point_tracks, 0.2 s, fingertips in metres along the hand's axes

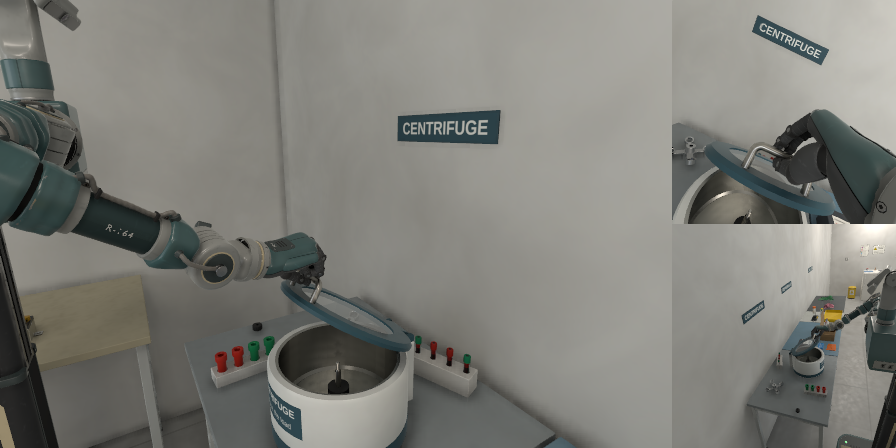R -48 96 700, 33 64 69, 71 -65 26, 0, tips 16 38 124, 25 55 126, 6 51 124, -10 43 56, -22 42 51. Base. Camera 605, -3 -97 -25
0: (280.7, 235.1, 0.617)
1: (304.9, 279.2, 0.698)
2: (312.9, 271.7, 0.703)
3 thumb: (0.016, 0.038, 0.124)
4 index: (0.025, 0.055, 0.126)
5 middle: (0.006, 0.051, 0.124)
6 ring: (-0.010, 0.043, 0.056)
7 little: (-0.022, 0.042, 0.051)
base: (0.000, 0.000, 0.000)

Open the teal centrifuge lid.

0: (290.7, 223.2, 0.619)
1: (311.6, 270.6, 0.697)
2: (319.7, 263.6, 0.703)
3 thumb: (0.018, 0.059, 0.115)
4 index: (0.021, 0.041, 0.120)
5 middle: (0.005, 0.046, 0.121)
6 ring: (-0.010, 0.043, 0.055)
7 little: (-0.021, 0.041, 0.051)
